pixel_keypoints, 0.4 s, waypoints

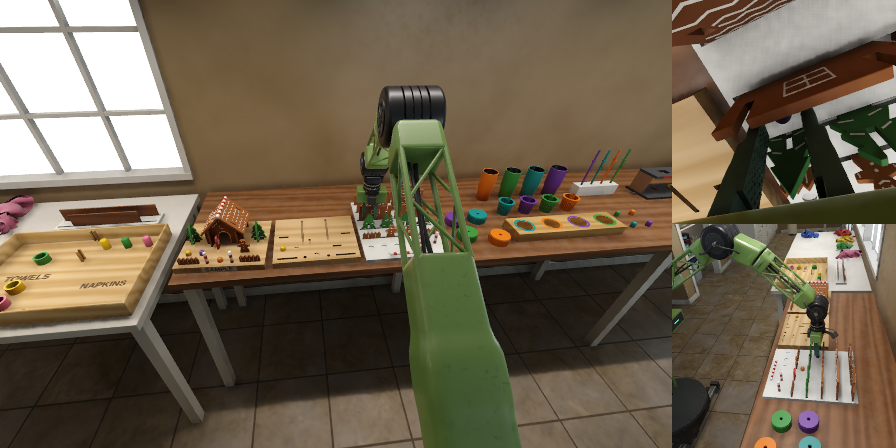R 135 -23 1250, 0 80 60, 100 2 -2, 32. Base. Camera 757, 0 -80 -60

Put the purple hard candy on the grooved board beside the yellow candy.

R533460512525496513537497510 B500500500
